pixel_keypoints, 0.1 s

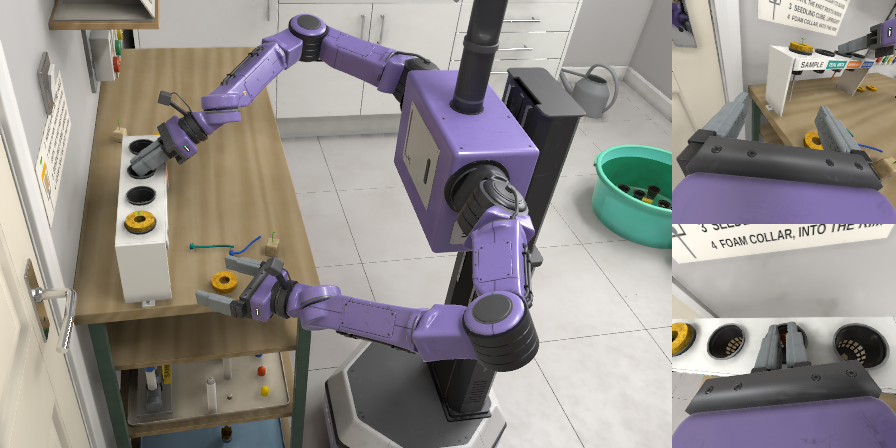R -412 -122 1365, -82 57 2, -40 -60 69, 13. L -218 104 1203, -93 -21 31, 38 -56 74, 94. Base. Camera 961, 8 -77 -63

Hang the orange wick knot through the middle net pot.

R351364500306418502303408499 L440605500 B500500500
